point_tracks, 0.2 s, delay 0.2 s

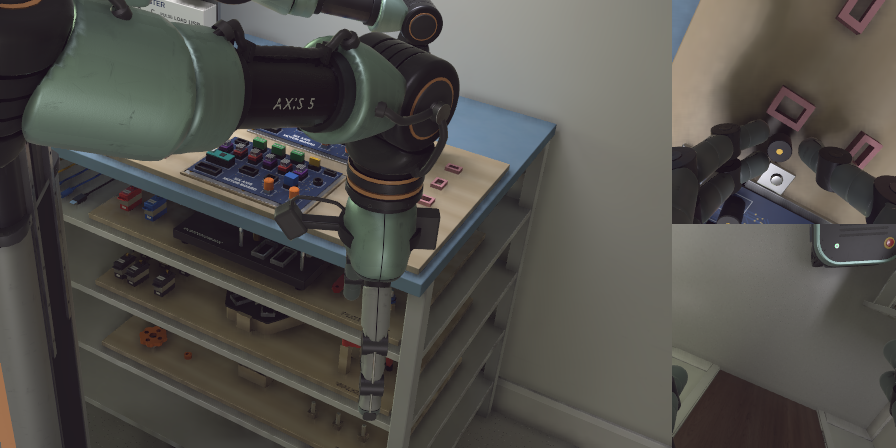R 27 99 787, -7 83 55, 0 -56 83, 126, tips 0 -75 146, 12 74 147, -12 74 147. L 116 -139 1611, -7 83 55, 1 55 -83, 19, tips 0 18 145, 12 -18 147, -12 -17 146. Base. Camera 1584, 6 -83 -55
0: (379.1, 221.9, 0.721)
1: (369.0, 398.1, 0.726)
2: (363.7, 285.6, 0.848)
3: (0.000, -0.075, 0.146)
4: (0.012, 0.074, 0.147)
5: (-0.012, 0.074, 0.147)
10: (408.5, 82.2, 1.545)
11: (401.5, 149.9, 1.595)
12: (400.0, 139.3, 1.628)
13: (0.000, 0.018, 0.145)
14: (0.012, -0.018, 0.147)
15: (-0.012, -0.017, 0.146)
base: (0.000, 0.000, 0.000)

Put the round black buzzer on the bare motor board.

0: (378.8, 221.8, 0.721)
1: (368.8, 398.0, 0.726)
2: (363.5, 285.6, 0.848)
10: (408.1, 82.9, 1.546)
11: (401.1, 149.7, 1.599)
12: (399.9, 140.6, 1.626)
13: (0.000, 0.014, 0.145)
14: (0.012, -0.012, 0.146)
15: (-0.012, -0.013, 0.146)
